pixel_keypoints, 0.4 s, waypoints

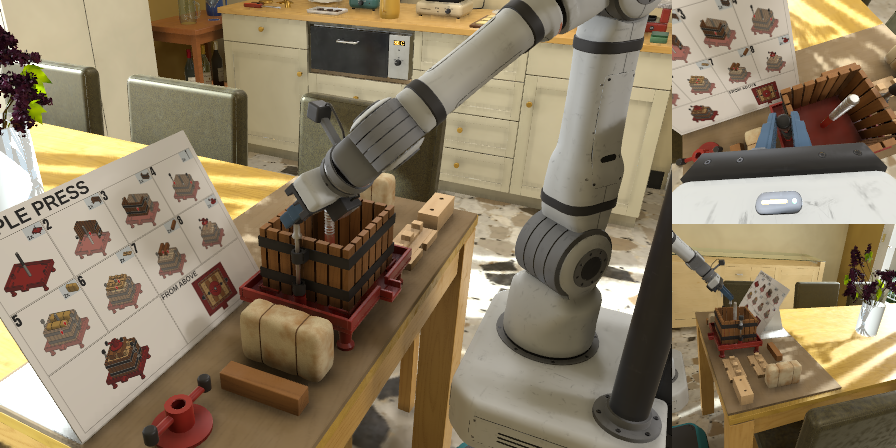R -58 -12 902, -53 42 74, 67 -33 66, 19. Camera 625, 0 -89 -46

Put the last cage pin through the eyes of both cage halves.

R504453513454514516468503508
